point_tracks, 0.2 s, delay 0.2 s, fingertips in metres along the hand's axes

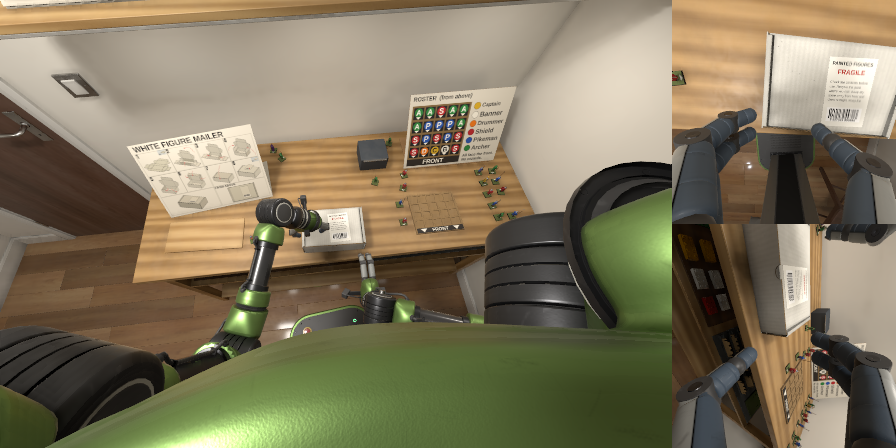R 93 138 842, -7 -58 81, -4 -81 -58, 59, tips 0 -39 146, 12 37 147, -12 38 146. L -89 24 866, -2 26 97, 100 -7 4, 60, tips 0 39 146, 12 -38 146, -12 -38 146. Base. Head -12 66. Camera 949, 0 -41 -91
0: (369.6, 293.8, 0.745)
1: (362.7, 273.0, 0.865)
2: (363.3, 255.8, 0.819)
3 thumb: (0.000, -0.039, 0.146)
4 index: (0.012, 0.037, 0.147)
5 middle: (-0.012, 0.038, 0.146)
10: (305.6, 220.6, 0.750)
11: (320.7, 229.2, 0.867)
12: (297.2, 230.9, 0.864)
13 thumb: (0.000, 0.039, 0.146)
14 index: (0.012, -0.038, 0.146)
15 middle: (-0.012, -0.038, 0.146)
base: (0.000, 0.000, 0.000)
head: (-0.215, 1.150)

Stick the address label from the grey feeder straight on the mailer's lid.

0: (378.9, 294.9, 0.717)
1: (370.6, 273.1, 0.838)
2: (371.8, 255.4, 0.791)
4 index: (0.012, 0.038, 0.147)
5 middle: (-0.012, 0.038, 0.147)
10: (272.9, 225.9, 0.729)
11: (292.7, 227.5, 0.850)
12: (268.6, 229.2, 0.848)
13 thumb: (0.000, 0.040, 0.145)
15 middle: (-0.012, -0.038, 0.147)
